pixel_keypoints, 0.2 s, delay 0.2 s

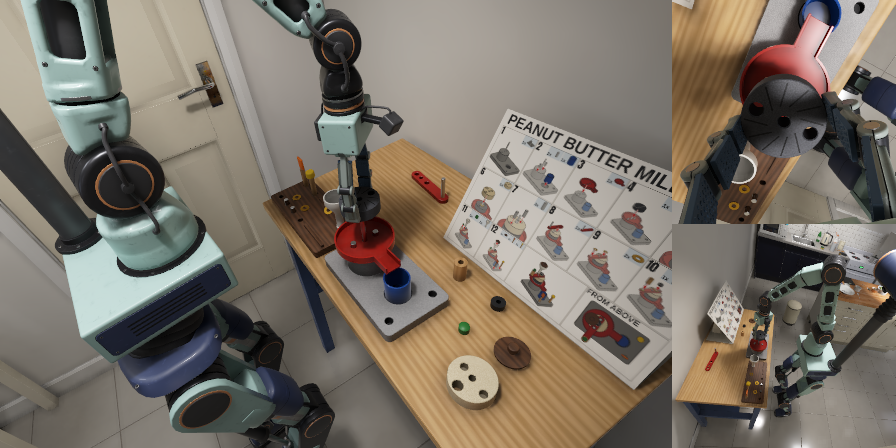R 43 -49 703, 16 73 67, -31 68 -67, 77. Base. Camera 640, -16 -73 -67

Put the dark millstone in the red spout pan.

R515402536529458526517503538 B500500500
